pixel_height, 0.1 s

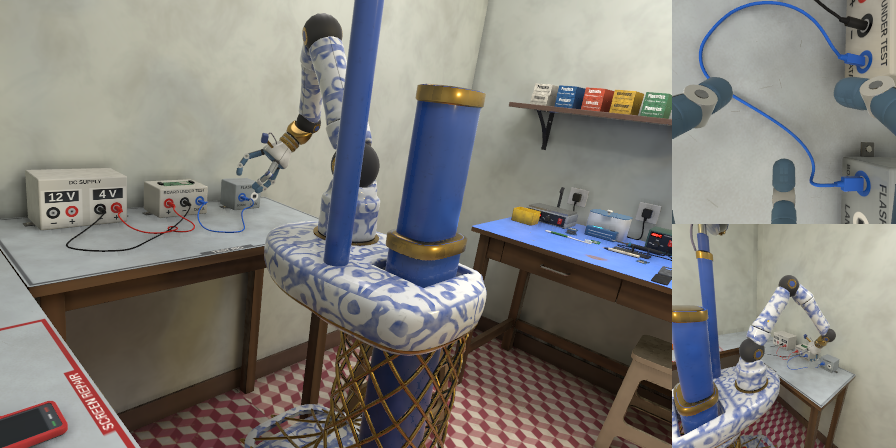R -219 288 1381, -59 76 -28, -41 1 91, 74, tips 0 -46 146, 39 22 146, -39 23 147. Base. Camera 417, 3 27 96, 99 -12 0

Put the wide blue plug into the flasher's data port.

done
